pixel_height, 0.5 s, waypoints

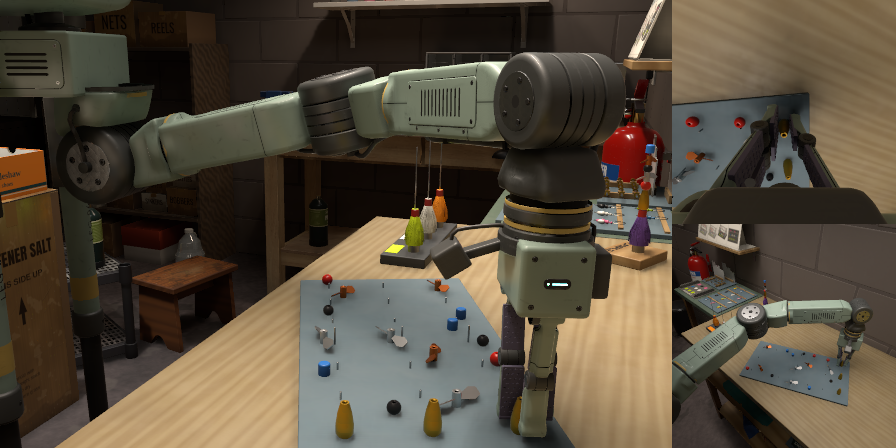R 159 278 484, 0 100 0, -5 0 -100, 14. Base. Camera 310, 0 25 97, 100 0 0

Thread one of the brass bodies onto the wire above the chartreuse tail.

R528368062500501500486
